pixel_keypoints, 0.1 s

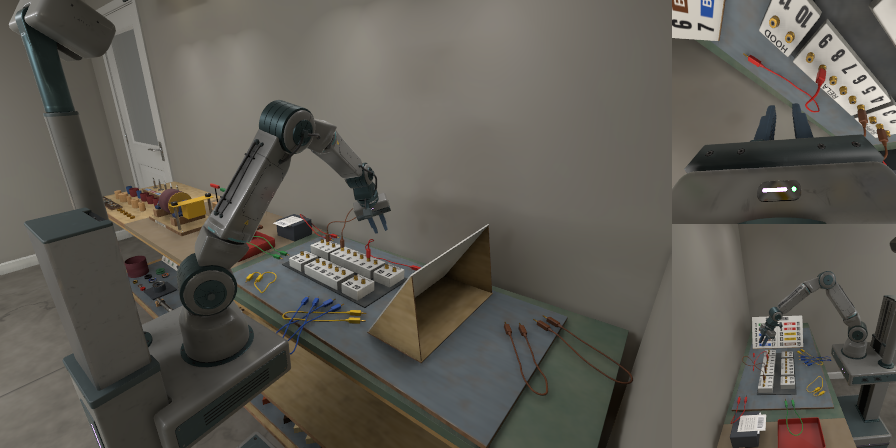R 150 13 1207, 36 71 61, -93 30 20, 23. Base. Camera 629, -4 -93 -36

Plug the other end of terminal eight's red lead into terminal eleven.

R539466515554504512543511507 B500500500
